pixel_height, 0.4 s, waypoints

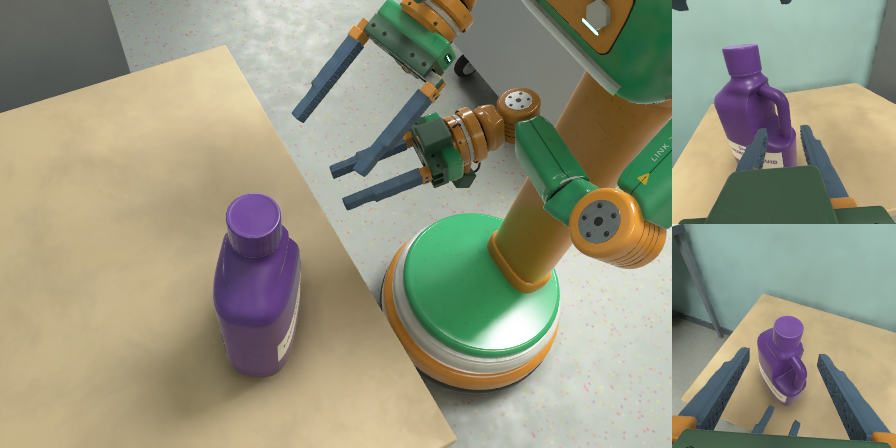R 27 496 404, -60 57 -56, -69 -2 72, 80. L 50 632 439, -92 25 -32, -33 0 94, 38. Camera 834, 5 85 52, 100 -6 0

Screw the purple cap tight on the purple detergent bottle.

R333135338500500500501 L346183202
